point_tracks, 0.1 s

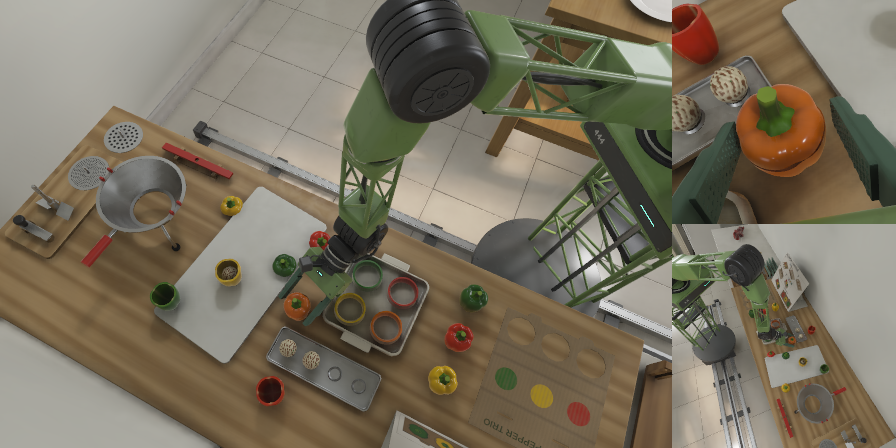R -92 191 1036, -60 75 28, -68 -66 32, 73. Base. Camera 1055, 1 -44 -90
0: (325.7, 268.9, 1.003)
1: (308.0, 322.4, 1.021)
2: (281.1, 292.9, 1.051)
base: (0.000, 0.000, 0.000)

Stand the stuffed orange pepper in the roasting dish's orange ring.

0: (325.7, 268.9, 1.003)
1: (305.3, 319.4, 1.024)
2: (283.6, 295.6, 1.048)
